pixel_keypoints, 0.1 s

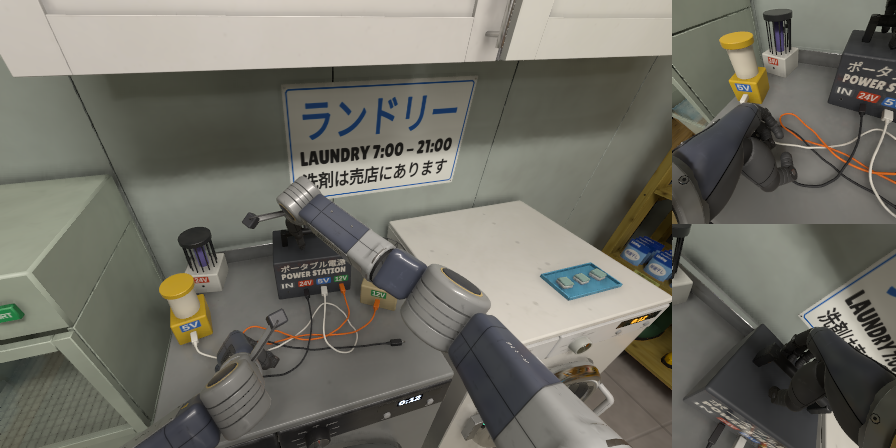R -98 35 761, 9 71 69, -32 -64 70, 45, tips 14 17 124, 21 76 126, 4 77 125, -13 77 122, -27 78 110. L -149 262 600, 31 44 84, 82 32 -47, 12, tips 17 -28 106, 17 -66 108, 6 -43 74, -10 -40 66, -21 -39 59. Base. Camera 1463, 0 -82 -57

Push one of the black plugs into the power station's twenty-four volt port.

R453463495465531491458502500t501492501i500505500m500504500r500504500l500505500 L394679502436695498423680504t500500500i499499500m500500500r500500500l500500500 B500500500
